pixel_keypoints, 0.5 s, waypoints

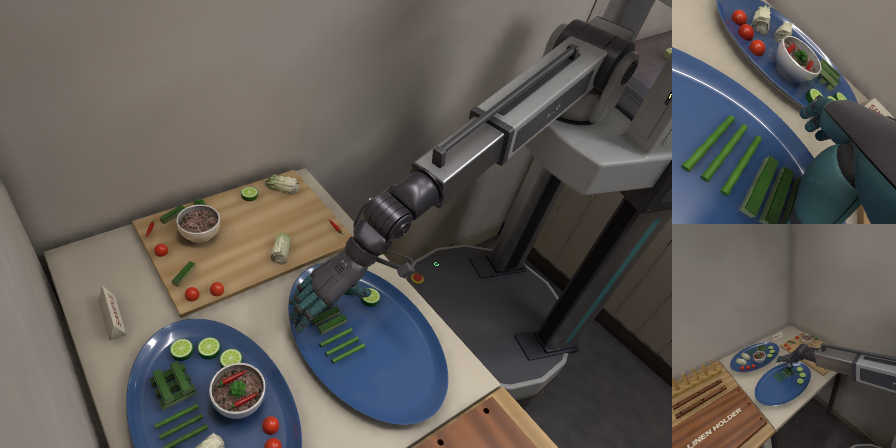R -6 176 1014, -8 70 71, -83 35 -44, 93, tips 14 -36 107, 21 128 101, 4 124 108, -13 121 107, -33 112 90. Base. Camera 879, 9 -71 -70

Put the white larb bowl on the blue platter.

R492551488t501508504i500490508m500496506r501498504l504503499
